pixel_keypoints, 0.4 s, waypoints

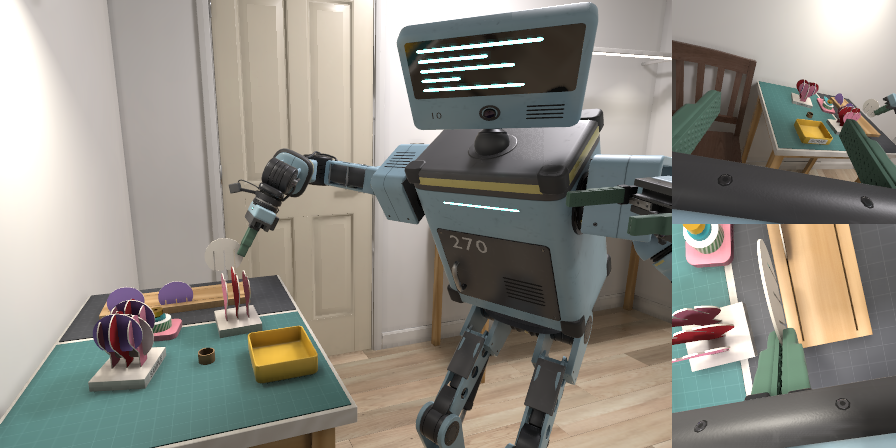R -232 66 1019, -45 89 1, -33 -18 93, 1. L 331 -17 504, -100 8 -1, -3 -30 95, 110. Base. Camera 1205, -1 -98 -20

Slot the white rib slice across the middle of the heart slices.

R438448401415520403414518397 L858466499 B500500500
